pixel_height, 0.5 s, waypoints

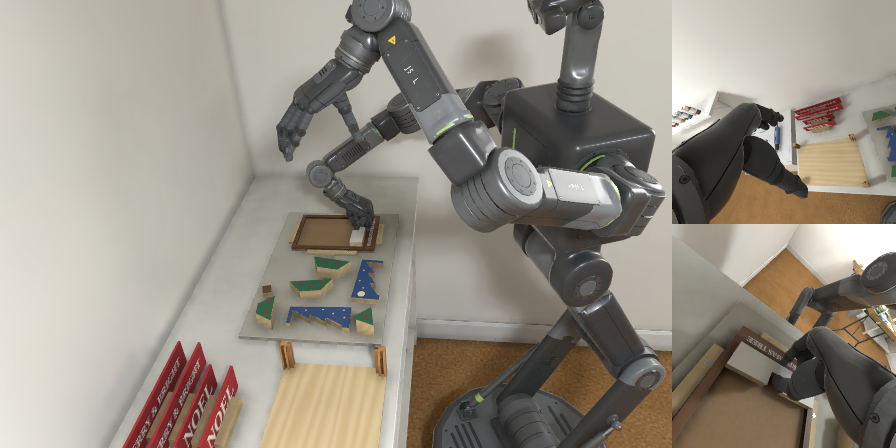R -13 999 1438, 2 100 1, 98 -2 -18, 5, tips 15 34 124, 16 62 125, 7 45 62, -10 43 56, -22 42 51. L -60 420 855, 0 100 0, 98 0 20, 96, tips 15 12 123, 21 -106 124, 4 -106 125, -13 -107 122, -28 -104 102. Base. Camera 1040, -5 56 83, 100 9 0

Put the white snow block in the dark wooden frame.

R361226042499500500505t500496500i500504500m500500501r500500501l501499500 L322141620500500500500 B500500500
